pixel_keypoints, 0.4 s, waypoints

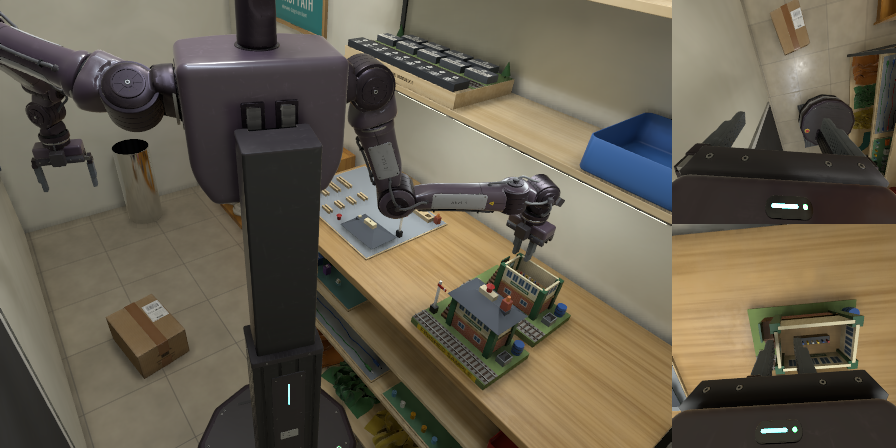R 512 80 1280, 2 77 64, 59 50 -63, 27. L -721 -108 1265, -5 81 59, 95 -14 28, 110. Base. Camera 941, 5 -80 -59

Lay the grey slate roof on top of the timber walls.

R645457562636500560648511560 L222379501262435501209443501 B500500500
